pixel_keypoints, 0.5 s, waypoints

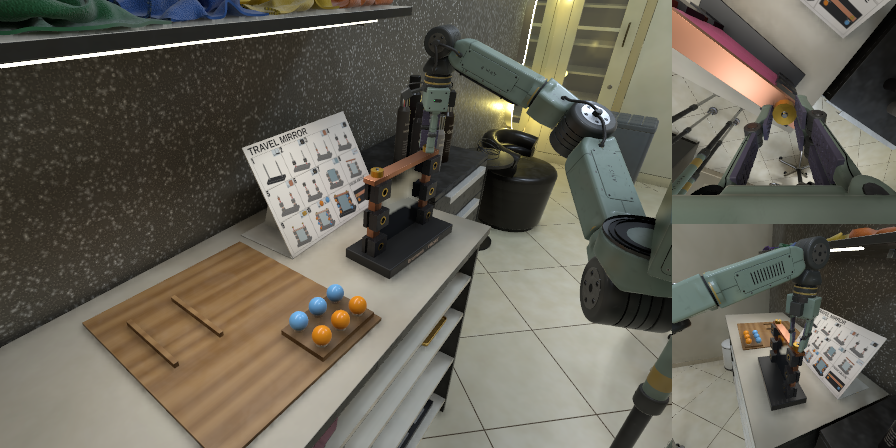R 242 -209 1106, -1 86 51, 7 -51 86, 27. Base. Camera 625, 1 -87 -50

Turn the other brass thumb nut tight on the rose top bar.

R597309501587380513596377490 B500500500
